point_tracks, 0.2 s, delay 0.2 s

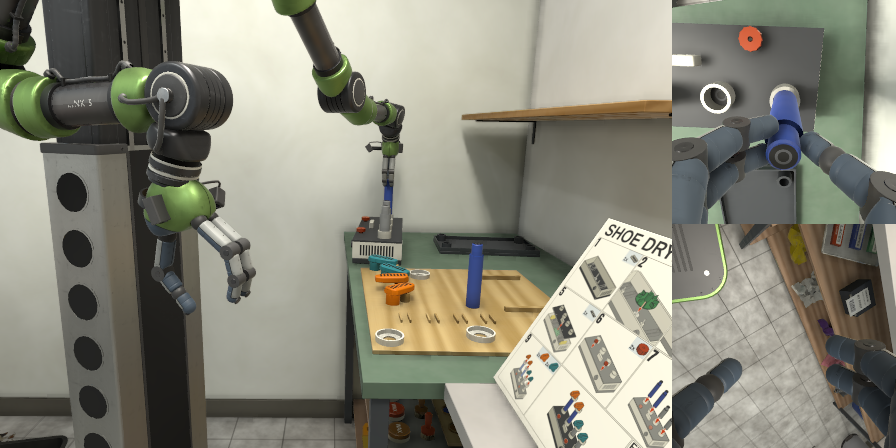R -152 87 576, 34 94 7, 88 -29 -37, 60, tips 0 -39 145, 12 38 146, -12 38 146. L 181 -145 1618, -3 98 19, 20 -18 96, 16, tips 0 20 146, 12 -12 145, -12 -15 145. Base. Camera 396, 1 -98 -21
0: (175.3, 201.5, 0.567)
1: (185.9, 301.0, 0.591)
2: (236.8, 286.0, 0.561)
3: (0.000, -0.039, 0.145)
4: (0.012, 0.038, 0.146)
5: (-0.012, 0.038, 0.146)
10: (389.6, 145.7, 1.595)
11: (388.1, 180.5, 1.635)
12: (387.2, 181.5, 1.600)
13: (0.000, 0.020, 0.146)
14: (0.012, -0.012, 0.145)
15: (-0.012, -0.015, 0.145)
base: (0.000, 0.000, 0.000)

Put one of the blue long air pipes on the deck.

0: (175.6, 201.2, 0.568)
1: (186.0, 300.7, 0.591)
2: (237.1, 285.6, 0.561)
3: (0.000, -0.040, 0.145)
4: (0.012, 0.037, 0.146)
5: (-0.012, 0.037, 0.146)
10: (392.4, 131.2, 1.571)
11: (390.8, 166.5, 1.627)
12: (389.3, 167.8, 1.561)
13: (0.000, 0.032, 0.146)
14: (0.012, -0.033, 0.147)
15: (-0.012, -0.032, 0.146)
